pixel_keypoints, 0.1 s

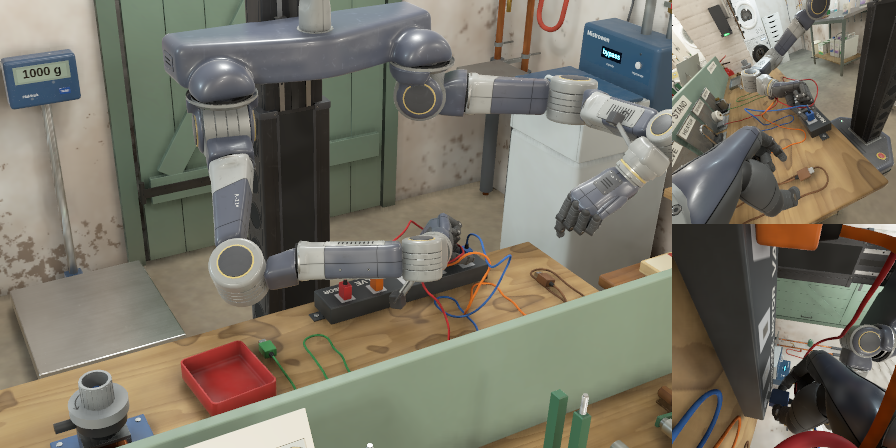R 237 55 1672, 74 23 63, -43 -55 71, 8, tips 13 29 124, 16 60 127, 7 45 63, -10 43 56, -22 42 51. L 432 7 1614, -15 70 70, 89 -21 40, 25, tips 15 -19 124, 15 -74 126, 6 -44 74, -10 -40 66, -21 -39 59. Base. Camera 900, 0 -88 -48

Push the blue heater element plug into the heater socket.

R580519502627545502621537499t504516495i502485493m499500505r500498504l501499502 L758432500746500501724509499t500500500i500500500m500500500r500500500l500500499 B500500500
